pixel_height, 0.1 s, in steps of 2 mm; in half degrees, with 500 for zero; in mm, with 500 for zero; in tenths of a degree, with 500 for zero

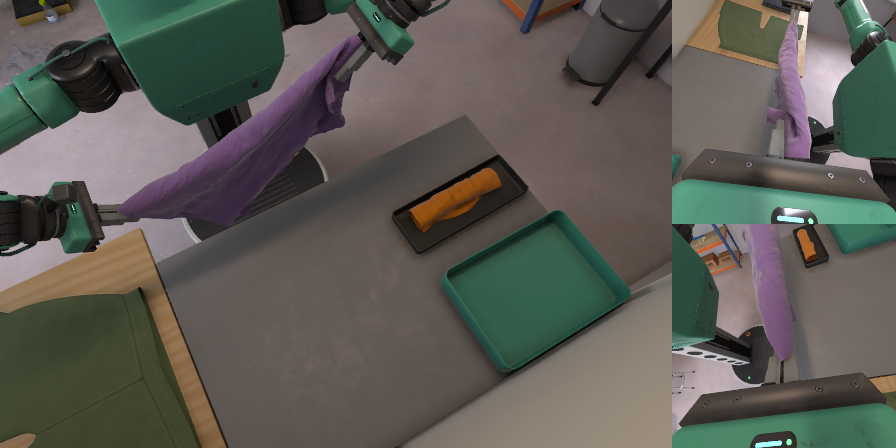R -379 716 357, 59 71 40, 46 11 -88, 2. L -2 589 562, -65 70 -29, -49 -9 87, 2. Base. Camera 1767, -2 91 42, 100 2 0

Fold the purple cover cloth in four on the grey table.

R113199533503498510498 L340074565510501498499 B500500500
